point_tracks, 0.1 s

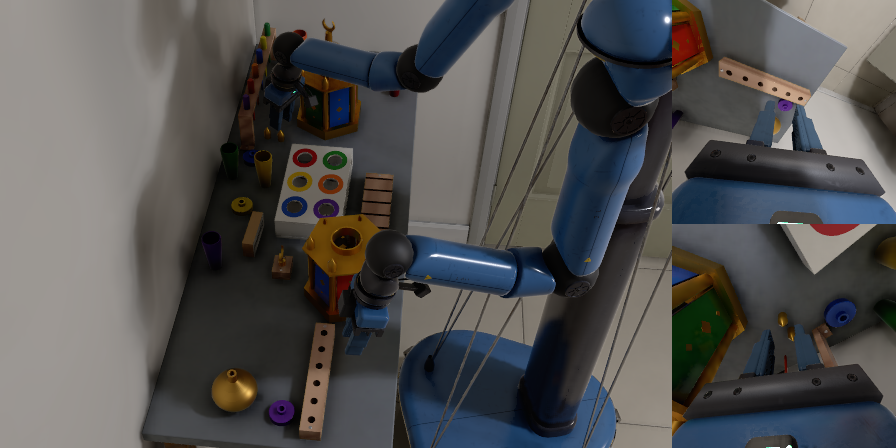R -133 -252 2057, -14 60 79, -58 60 -55, 31. L 29 201 1474, -24 69 68, 10 72 -69, 27. Base. Camera 1404, 0 -68 -73
0: (284.3, 82.2, 1.962)
1: (286.3, 113.0, 2.071)
2: (273.3, 124.1, 2.043)
10: (370.5, 295.0, 1.392)
11: (353.7, 350.1, 1.458)
12: (350.5, 328.0, 1.490)
base: (0.000, 0.000, 0.000)

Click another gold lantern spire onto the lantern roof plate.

0: (284.2, 85.6, 1.972)
1: (286.1, 115.8, 2.081)
2: (273.1, 126.9, 2.053)
10: (370.7, 295.3, 1.392)
11: (353.8, 350.4, 1.458)
12: (350.6, 328.2, 1.490)
